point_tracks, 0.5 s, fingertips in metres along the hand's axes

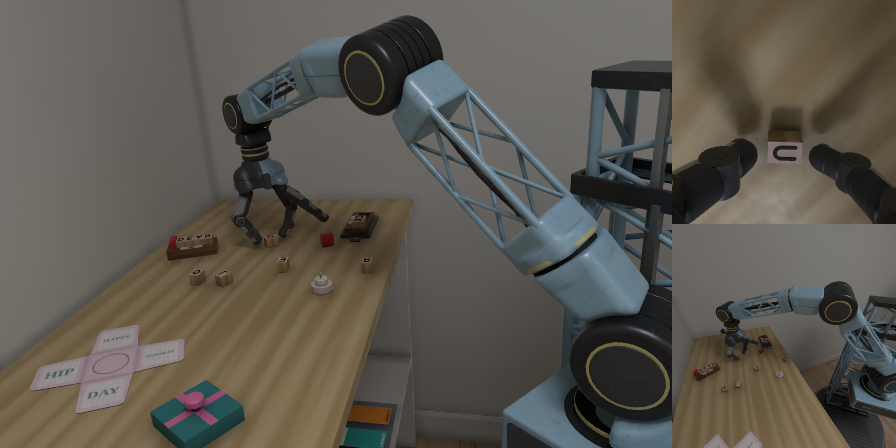R -152 18 1289, 12 92 37, 91 -26 34, 40, tips 0 -33 176, 30 124 157, 0 30 178, -30 125 157. Base. Camera 496, -9 -93 -35
0: (259.6, 181.3, 1.244)
1: (256.3, 234.3, 1.279)
2: (281.0, 227.5, 1.299)
3 thumb: (0.000, -0.033, 0.176)
4 index: (0.030, 0.124, 0.157)
5 middle: (0.000, 0.030, 0.178)
6 ring: (-0.030, 0.125, 0.157)
base: (0.000, 0.000, 0.000)

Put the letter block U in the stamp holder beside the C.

0: (259.7, 182.8, 1.246)
1: (257.9, 235.4, 1.282)
2: (279.5, 229.3, 1.299)
3 thumb: (0.000, -0.028, 0.176)
5 middle: (0.000, 0.025, 0.178)
6 ring: (-0.030, 0.124, 0.158)
